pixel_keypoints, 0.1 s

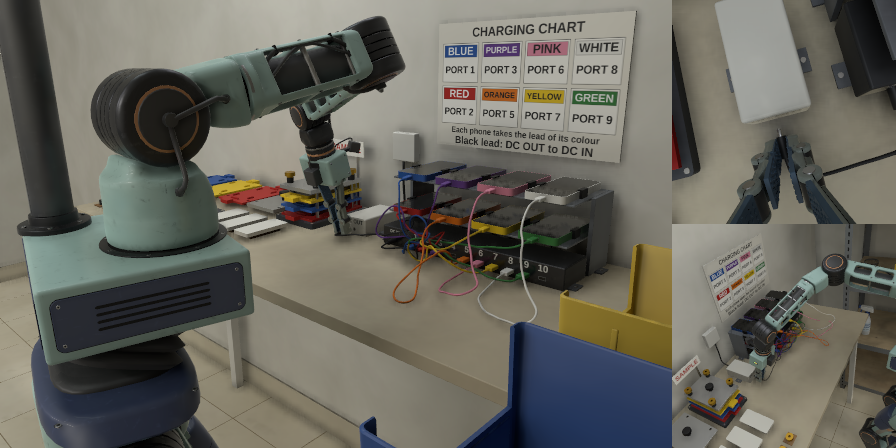R 13 3 1340, 24 85 46, 70 18 -69, 9. Base. Camera 417, -3 -96 -28

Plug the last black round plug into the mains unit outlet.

R494432501503499499509501503
